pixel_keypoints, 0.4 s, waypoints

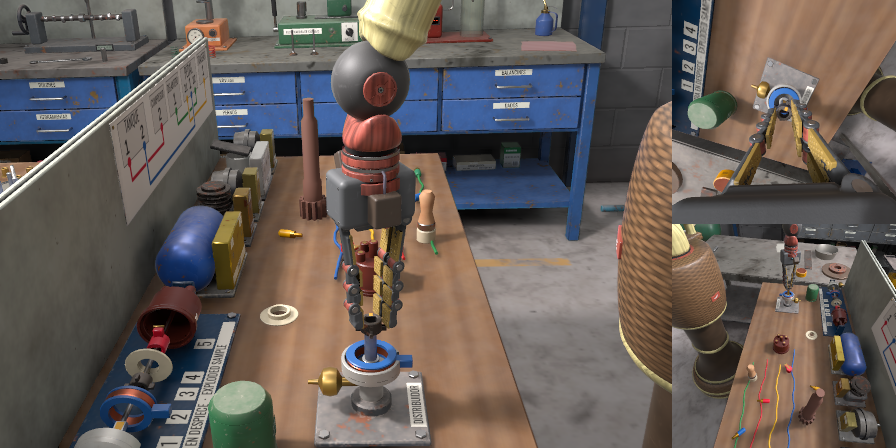R 42 102 832, 2 91 42, 93 -17 33, 24. Camera 1391, -3 -91 -41

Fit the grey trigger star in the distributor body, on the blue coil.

R533502505521639507546630502
